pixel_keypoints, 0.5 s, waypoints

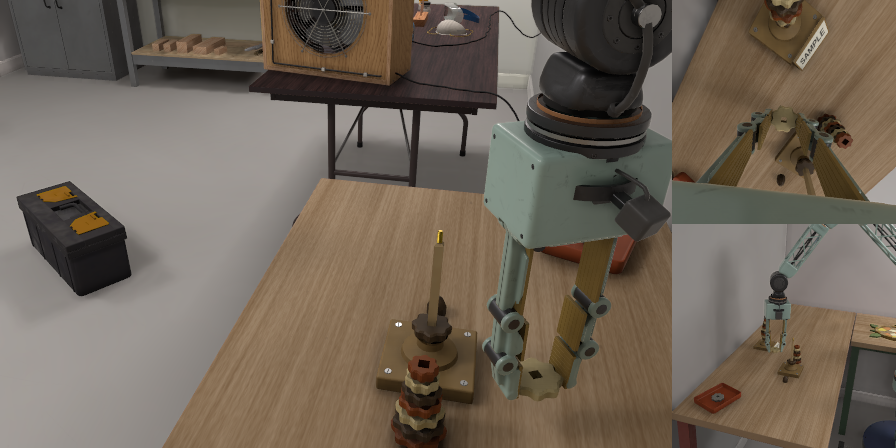R 196 137 604, 1 87 49, -97 13 -20, 48. Base. Camera 1323, 0 -87 -49

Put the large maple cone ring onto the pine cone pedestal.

R663300469680486455612481488 B500500500
